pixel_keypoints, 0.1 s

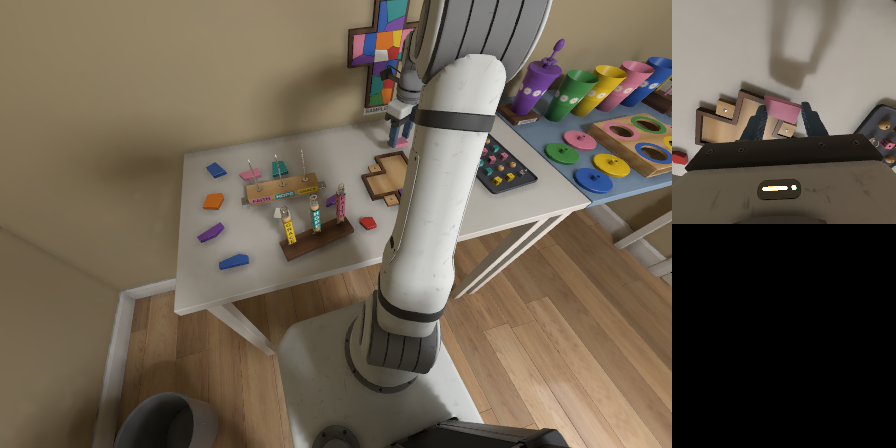R 181 -245 751, 0 57 82, 73 -56 39, 49. Camera 527, 0 -57 -82

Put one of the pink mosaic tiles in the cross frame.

R577320477564390476570370483
